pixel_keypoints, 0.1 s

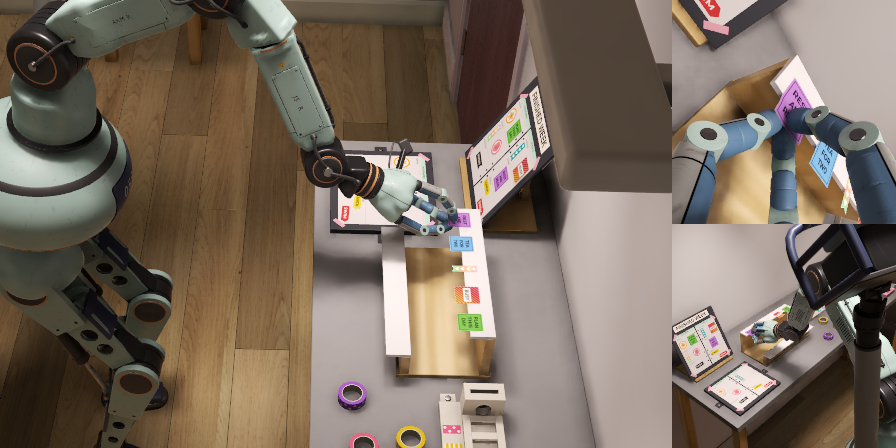R 190 -8 1944, 84 39 38, 27 32 -91, 3, tips 0 -10 147, 9 5 147, -7 4 148. Base. Camera 1467, 4 -71 -70

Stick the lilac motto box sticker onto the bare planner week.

R552450500607489499609494501t500506498i493495497m503499497 B500500500
